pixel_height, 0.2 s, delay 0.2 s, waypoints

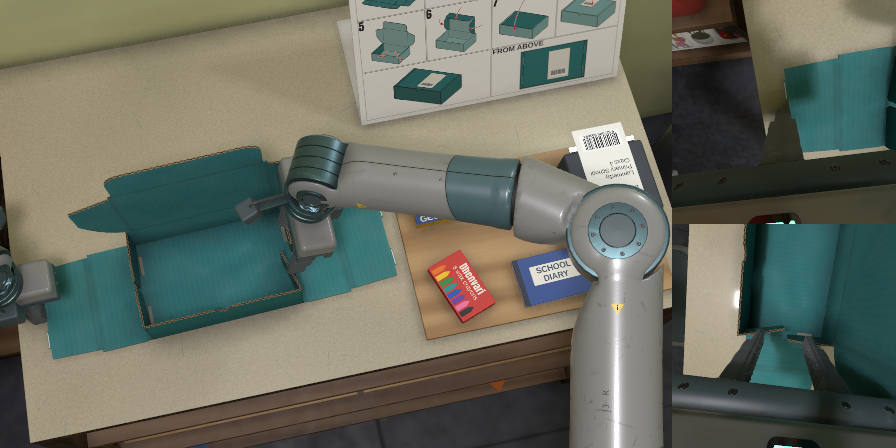R -61 1248 390, -18 98 -3, -22 -1 97, 60. L -433 1312 300, -1 100 0, 97 1 24, 0. Base. Camera 1324, 0 95 32, 100 0 0

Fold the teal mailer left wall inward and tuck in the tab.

R291245065500499499501 L037309030504500483500 B500500500
